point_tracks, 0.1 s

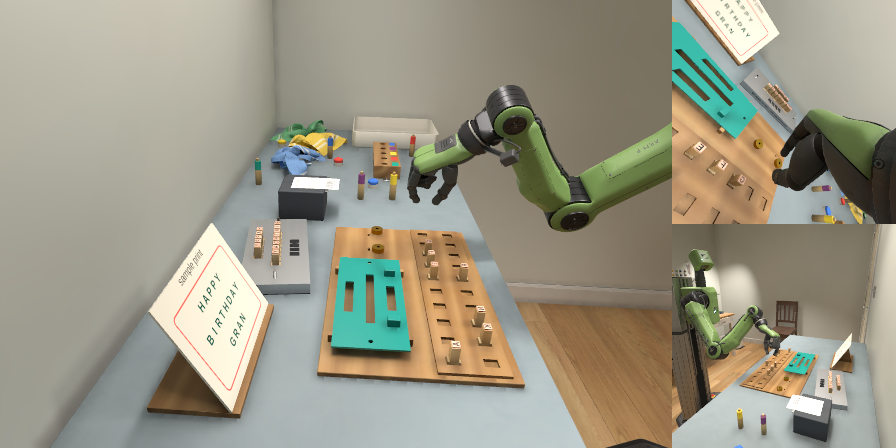R 176 -50 924, -4 70 71, -100 -9 3, 11, tips 15 28 124, 15 65 125, 7 44 74, -10 40 66. Base. Camera 482, 3 -91 -42
0: (437.6, 146.9, 0.839)
1: (433.5, 198.1, 0.924)
2: (417.4, 196.6, 0.925)
3: (0.015, 0.028, 0.124)
4: (0.015, 0.065, 0.125)
5: (0.007, 0.044, 0.074)
6: (-0.010, 0.040, 0.066)
base: (0.000, 0.000, 0.000)

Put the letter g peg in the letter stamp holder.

0: (436.9, 147.7, 0.839)
1: (433.0, 198.7, 0.924)
2: (416.9, 197.3, 0.925)
6: (-0.010, 0.041, 0.065)
base: (-0.019, 0.000, 0.004)
